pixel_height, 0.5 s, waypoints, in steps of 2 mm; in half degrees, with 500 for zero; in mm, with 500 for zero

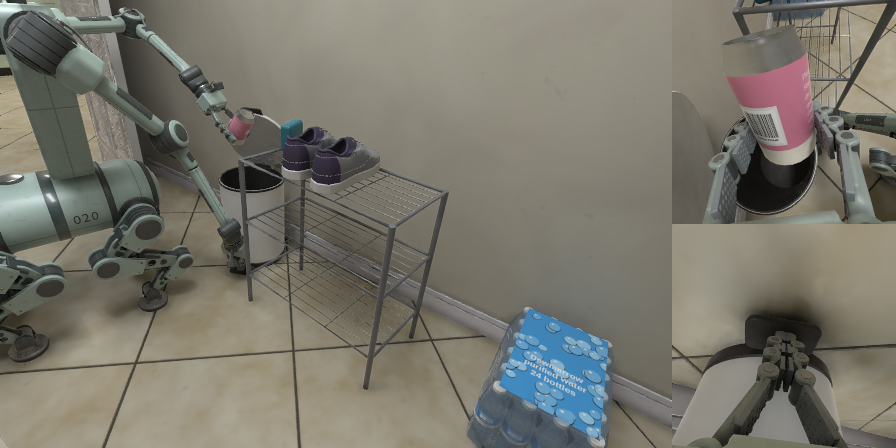R -316 881 1142, 1 93 38, -98 -6 18, 0. L -311 383 1226, 66 69 -30, -41 -1 -91, 63. Camera 916, 3 50 86, 100 -6 0

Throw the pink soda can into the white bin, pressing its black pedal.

R240266016500500499500 L238158218504493508496
